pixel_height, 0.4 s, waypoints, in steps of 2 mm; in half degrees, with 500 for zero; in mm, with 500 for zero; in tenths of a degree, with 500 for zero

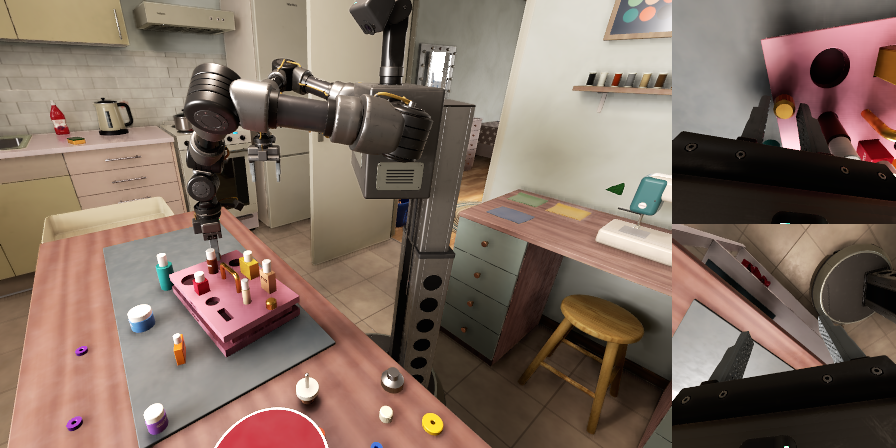R -259 371 1180, 0 100 0, 100 0 5, 80. L -343 484 810, 0 100 0, 39 0 -92, 33. Base. Camera 1413, 1 43 90, 100 -2 0

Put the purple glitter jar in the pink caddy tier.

R265177521 L211235495500496500512 B500500500
